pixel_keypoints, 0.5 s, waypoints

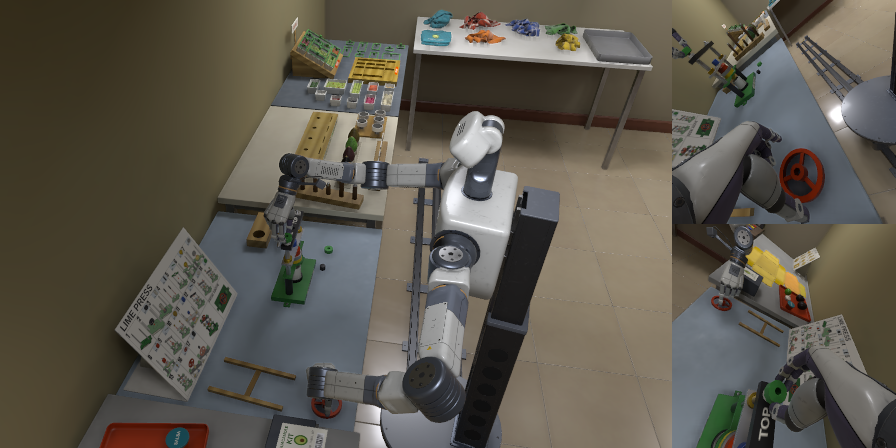R -160 38 1668, -1 79 62, -43 56 -71, 23, tips 15 23 124, 23 63 126, 6 58 124, -10 43 56, -22 42 50. L -24 464 1473, -2 79 62, 3 62 -79, 69, tips 15 11 123, 15 -104 124, 6 -44 74, -10 -40 66, -22 -39 59. Base. Camera 2088, 2 -79 -62

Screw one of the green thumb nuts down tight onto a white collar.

R446470505452515498444519510t499517496i498487496m500497499r500499500l501499501 L491710500491770502490732498t500499500i500500500m500500500r500500500l500500500 B500500500
